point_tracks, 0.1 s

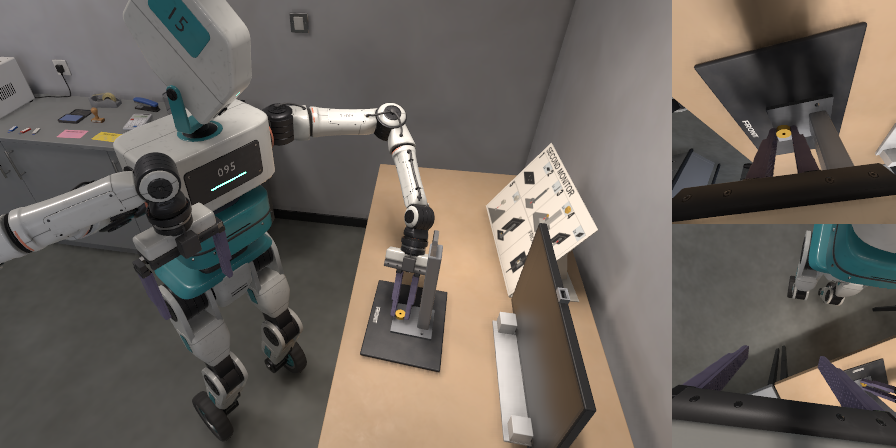R -266 126 827, 2 76 65, 68 -48 55, 128. L 172 235 1148, -16 98 15, 94 20 -27, 25. Base. Camera 965, -2 -76 -65
0: (179.8, 243.0, 0.749)
1: (160.9, 312.1, 0.787)
2: (227.6, 268.1, 0.867)
10: (408.2, 268.3, 1.130)
11: (408.1, 313.8, 1.142)
12: (391.3, 309.5, 1.154)
base: (0.000, 0.000, 0.000)

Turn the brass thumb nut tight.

0: (179.7, 242.9, 0.750)
1: (160.9, 311.9, 0.787)
2: (227.5, 268.0, 0.867)
10: (408.2, 268.1, 1.130)
11: (411.2, 314.3, 1.140)
12: (388.8, 308.6, 1.157)
